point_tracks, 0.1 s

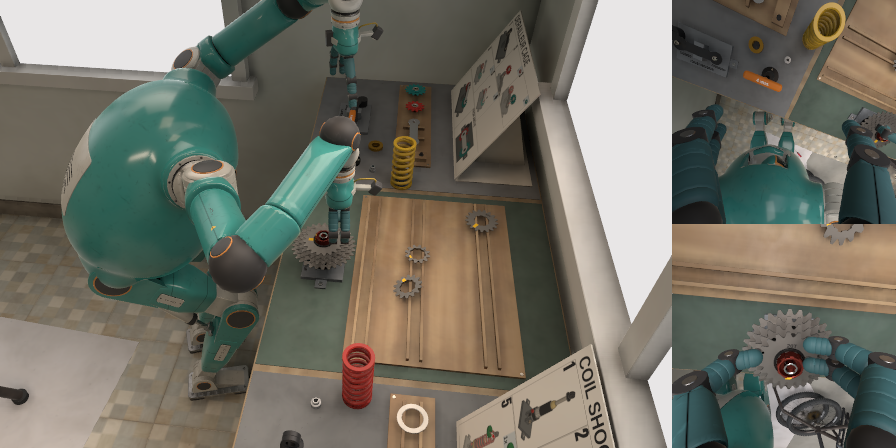R 4 13 1224, -1 73 68, 3 68 -73, 39, tips 0 -30 130, 12 26 130, -12 27 130. L 20 -315 1336, 0 72 70, 22 68 -70, 126, tips 0 75 145, 12 -74 147, -12 -74 147. Base. Camera 958, 0 -72 -70
0: (338.0, 184.3, 1.142)
1: (336.7, 219.5, 1.246)
2: (337.5, 239.3, 1.202)
3: (0.000, -0.030, 0.130)
4: (0.012, 0.026, 0.130)
5: (-0.012, 0.027, 0.130)
10: (344.2, 34.0, 1.253)
11: (351.6, 101.2, 1.285)
12: (336.7, 67.9, 1.387)
13: (0.000, 0.075, 0.145)
14: (0.012, -0.074, 0.147)
15: (-0.012, -0.074, 0.147)
base: (0.000, 0.000, 0.000)

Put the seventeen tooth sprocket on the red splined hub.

0: (363.1, 180.7, 1.153)
1: (360.0, 215.3, 1.258)
2: (361.2, 236.0, 1.212)
3: (0.000, -0.030, 0.129)
4: (0.012, 0.029, 0.130)
5: (-0.012, 0.030, 0.130)
10: (344.4, 34.1, 1.253)
11: (351.8, 101.3, 1.285)
12: (336.9, 67.9, 1.388)
